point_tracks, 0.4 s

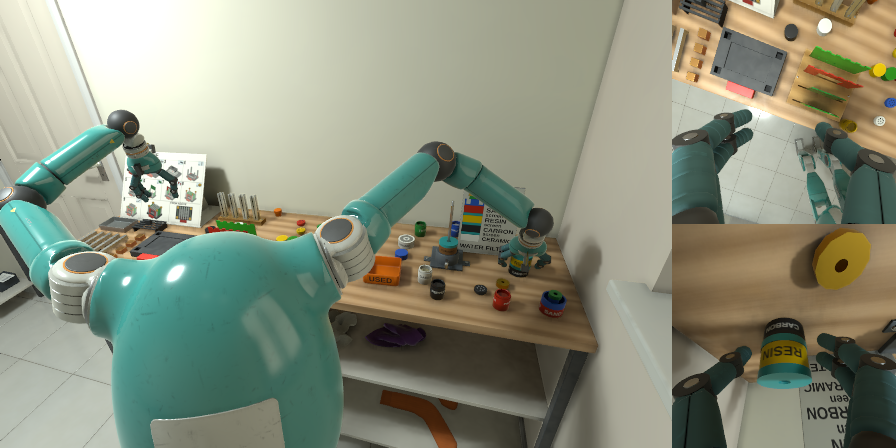R 552 116 1077, 26 51 82, -92 -13 37, 72, tips 0 -45 146, 12 44 147, -12 44 147. L -533 -90 1094, 6 72 69, 100 -6 -3, 70, tips 0 44 145, 12 -43 146, -12 -43 146. Base. Camera 708, -6 -87 -49
0: (527.4, 243.2, 0.978)
1: (537.6, 264.5, 1.059)
2: (503.2, 259.2, 1.094)
3: (0.000, -0.045, 0.146)
4: (0.012, 0.044, 0.147)
5: (-0.012, 0.044, 0.147)
10: (142.0, 160.3, 1.010)
11: (173.8, 192.5, 1.092)
12: (144.7, 194.3, 1.095)
13: (0.000, 0.044, 0.145)
14: (0.012, -0.043, 0.146)
15: (-0.012, -0.043, 0.146)
base: (0.000, 0.000, 0.000)

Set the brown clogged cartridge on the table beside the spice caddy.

0: (525.5, 232.0, 0.936)
1: (536.5, 255.2, 1.018)
2: (500.3, 249.9, 1.052)
3: (0.000, -0.046, 0.146)
4: (0.012, 0.045, 0.147)
5: (-0.012, 0.045, 0.147)
10: (141.8, 160.3, 1.010)
11: (173.8, 192.5, 1.092)
12: (144.6, 194.3, 1.095)
13: (0.000, 0.044, 0.146)
14: (0.012, -0.042, 0.146)
15: (-0.012, -0.042, 0.146)
